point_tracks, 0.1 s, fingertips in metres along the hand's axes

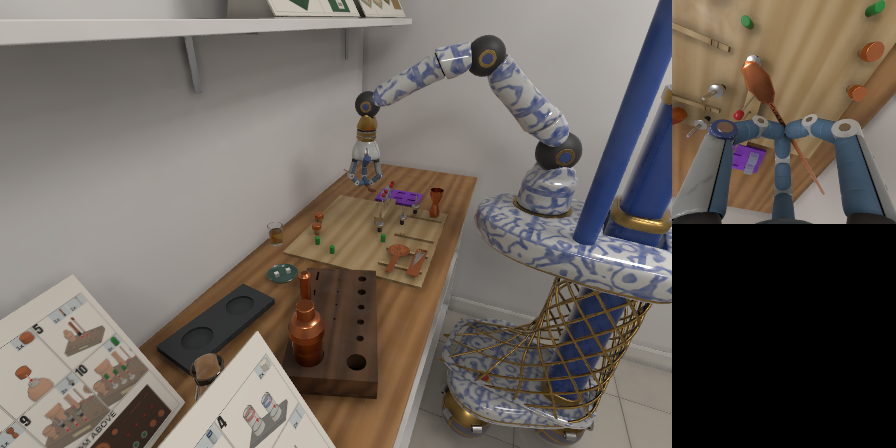R 92 -129 1167, 0 87 50, -85 -26 46, 2, tips 0 -8 133, 9 5 133, -8 3 133. Base. Camera 616, -1 -87 -49
0: (364.8, 147.5, 1.107)
1: (366.2, 184.1, 1.162)
2: (360.2, 182.7, 1.172)
3 thumb: (0.000, -0.008, 0.133)
4 index: (0.009, 0.005, 0.133)
5 middle: (-0.008, 0.003, 0.133)
base: (0.000, 0.000, 0.000)

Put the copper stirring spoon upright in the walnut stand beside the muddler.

0: (362.7, 146.2, 1.081)
1: (364.6, 183.4, 1.138)
2: (358.4, 182.7, 1.143)
3 thumb: (0.000, -0.005, 0.131)
4 index: (0.002, 0.001, 0.128)
5 middle: (-0.002, 0.001, 0.128)
